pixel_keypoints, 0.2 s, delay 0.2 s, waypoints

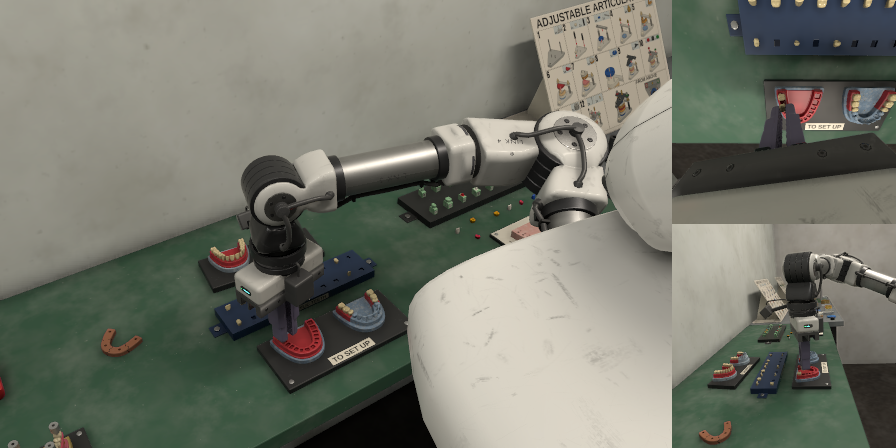R -69 141 875, 1 80 60, 68 -44 58, 7. Base. Camera 689, -1 -80 -60

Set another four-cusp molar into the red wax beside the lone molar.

R443555503443663505454650500
